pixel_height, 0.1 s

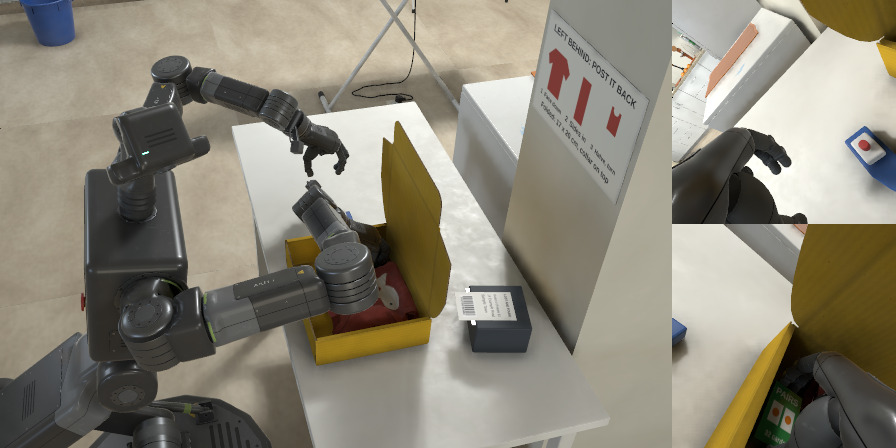R 59 1167 1203, 2 100 0, 97 -2 24, 62, tips 15 7 125, 24 83 125, 7 83 125, -10 43 56, -22 42 51. L -27 1089 1441, -3 99 13, -97 0 -25, 51, tips 15 -14 125, 24 -80 126, 6 -80 125, -10 -40 66, -21 -39 59. Base. Camera 1187, 0 66 75, 100 0 0

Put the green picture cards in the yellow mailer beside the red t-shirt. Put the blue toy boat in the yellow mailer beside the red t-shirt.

R360261020500500500503t500498500i500501500m500501500r500500500l500500500 L323169098500500500500t500500500i500500500m500500500r500500500l500500500 B500500500
